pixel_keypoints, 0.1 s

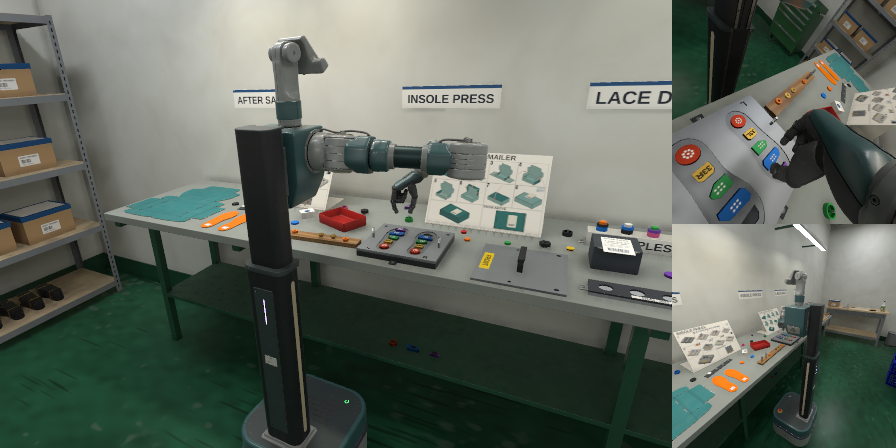R 234 -49 1441, 3 96 28, -98 -2 19, 18, tips 15 23 125, 15 70 126, 6 44 74, -10 41 66, -22 40 59. Base. Camera 603, -4 -93 -35

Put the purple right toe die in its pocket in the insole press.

R566421513568472510560471514t500500500i500500500m500500499l500500499 B500500500
